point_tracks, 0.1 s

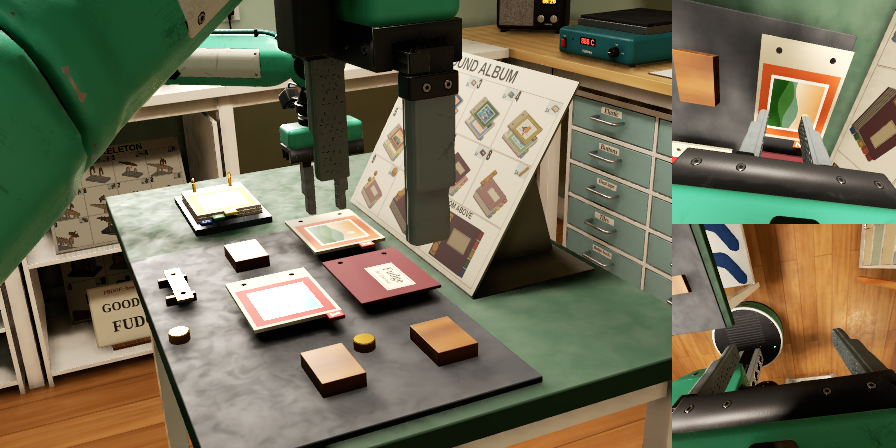R 21 -22 440, 6 93 36, 40 31 -86, 110. L -15 -32 1168, 6 94 35, 93 -18 32, 36. Camera 474, -6 -93 -36
0: (363.2, -42.8, 0.397)
1: (327.6, 156.4, 0.496)
2: (431.5, 220.1, 0.384)
10: (319.6, 121.9, 1.126)
11: (342.3, 198.4, 1.177)
12: (306.9, 204.8, 1.159)

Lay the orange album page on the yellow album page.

0: (364.1, -42.3, 0.397)
1: (328.2, 156.6, 0.496)
2: (432.2, 220.8, 0.384)
10: (349.3, 129.3, 1.093)
11: (371.8, 207.2, 1.145)
12: (335.9, 214.2, 1.127)
